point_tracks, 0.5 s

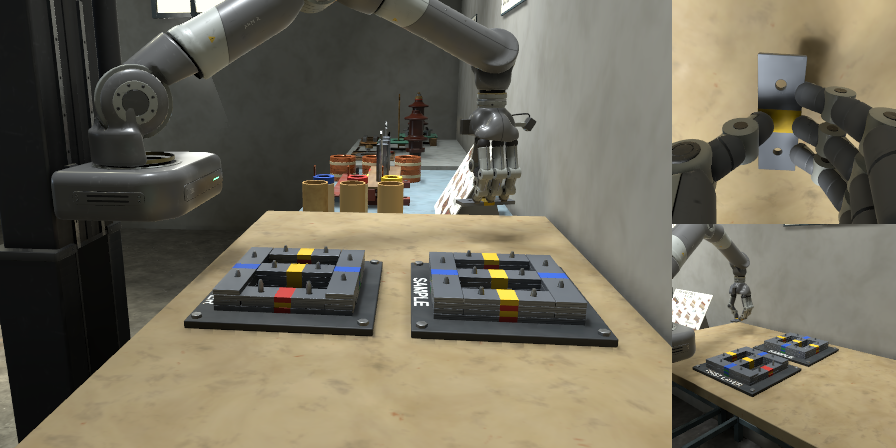R 322 -72 1275, 1 97 24, 20 24 -95, 15, tips 0 -21 176, 30 18 178, 0 17 178, -30 17 178. Base. Camera 334, -1 -97 -24
0: (489.1, 132.7, 1.246)
1: (482.6, 187.8, 1.292)
2: (489.9, 190.8, 1.258)
3: (0.000, -0.021, 0.176)
4: (0.030, 0.018, 0.178)
5: (0.000, 0.017, 0.178)
6: (-0.030, 0.017, 0.178)
base: (0.000, 0.000, 0.000)

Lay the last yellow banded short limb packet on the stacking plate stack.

0: (454.8, 137.3, 1.143)
1: (450.9, 197.8, 1.182)
2: (454.2, 199.9, 1.162)
3: (0.000, 0.002, 0.167)
4: (0.030, 0.006, 0.174)
5: (0.000, 0.006, 0.174)
6: (-0.030, 0.005, 0.174)
base: (0.000, 0.000, 0.001)
